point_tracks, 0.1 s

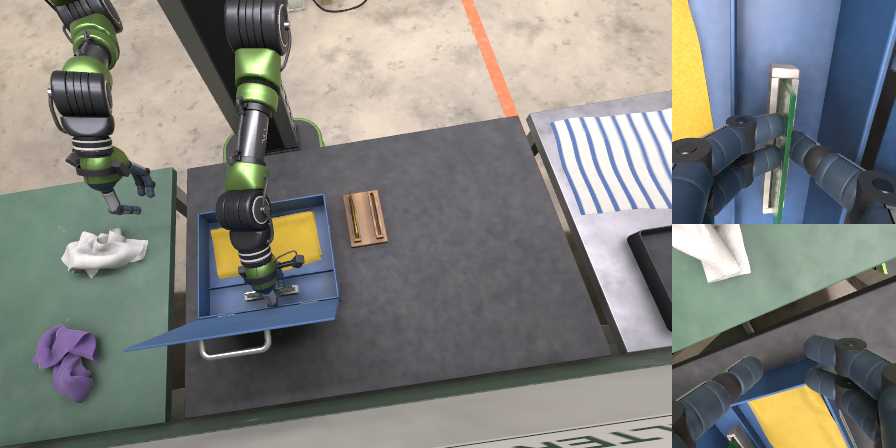R -424 -52 769, 9 48 87, 21 -87 45, 26, tips 0 -22 146, 12 21 146, -12 21 147. L -134 146 795, 10 49 87, 13 86 -50, 0, tips 0 7 145, 12 -8 146, -12 -8 146. Base. Camera 835, -7 -35 -93
0: (101.8, 164.3, 0.664)
1: (133.8, 207.8, 0.758)
2: (143.6, 190.0, 0.779)
3: (0.000, -0.022, 0.146)
4: (0.012, 0.021, 0.146)
5: (-0.012, 0.021, 0.147)
10: (260.2, 267.8, 0.691)
11: (275.4, 292.5, 0.790)
12: (275.0, 284.0, 0.800)
13: (0.000, 0.007, 0.145)
14: (0.012, -0.008, 0.146)
15: (-0.012, -0.008, 0.146)
base: (0.000, 0.000, 0.000)

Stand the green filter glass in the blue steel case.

0: (101.9, 164.3, 0.664)
1: (133.8, 207.9, 0.758)
2: (143.6, 189.9, 0.779)
4: (0.012, 0.021, 0.147)
10: (260.6, 268.6, 0.695)
11: (275.7, 293.2, 0.794)
12: (275.3, 284.7, 0.804)
13: (0.000, -0.004, 0.140)
14: (0.012, 0.003, 0.142)
15: (-0.012, 0.002, 0.142)
